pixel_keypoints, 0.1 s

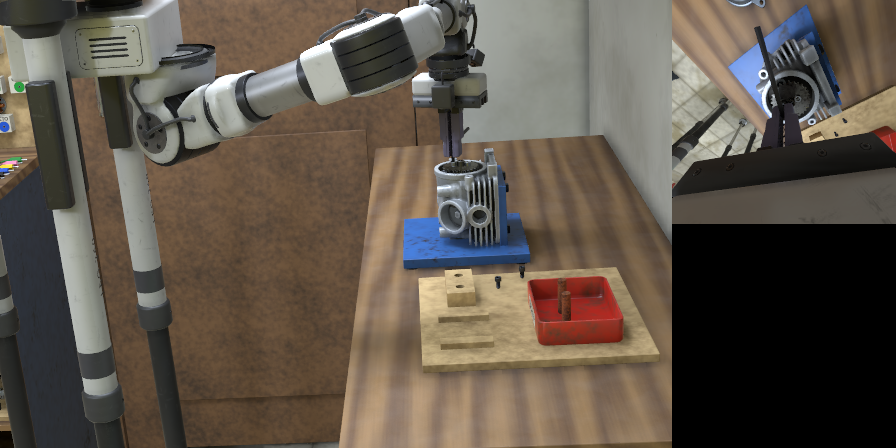R 189 -122 1815, 8 94 32, 92 5 -39, 4. Base. Camera 657, -8 -94 -32

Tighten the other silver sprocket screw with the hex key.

R611279500611386502619389499
